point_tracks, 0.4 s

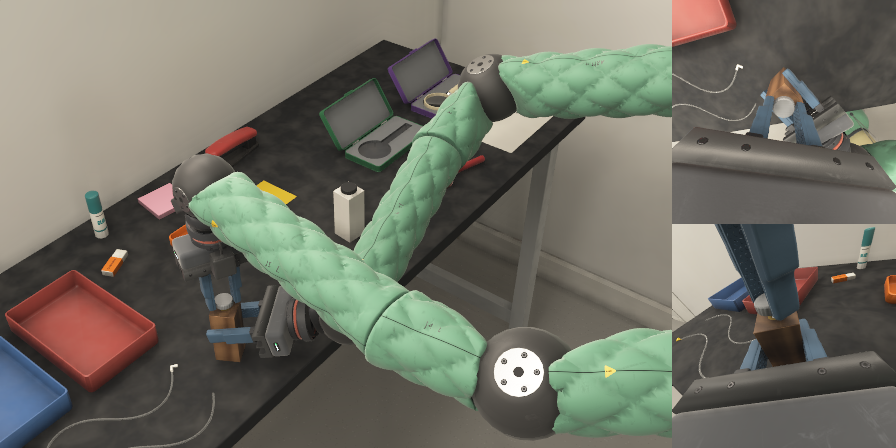R -181 156 1282, -96 10 26, 14 -63 77, 40. L -171 111 1244, 3 78 63, 91 -29 31, 29. Camera 986, -3 -78 -63
0: (291.6, 318.1, 1.251)
1: (213.9, 337.3, 1.259)
2: (223.6, 309.7, 1.305)
10: (212.3, 235.2, 1.168)
11: (237.2, 291.0, 1.251)
12: (206.6, 301.2, 1.236)

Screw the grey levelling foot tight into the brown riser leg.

0: (291.6, 318.2, 1.251)
1: (214.7, 334.9, 1.263)
2: (222.7, 312.0, 1.301)
10: (212.4, 235.0, 1.169)
11: (227.8, 297.5, 1.241)
12: (216.0, 294.4, 1.247)
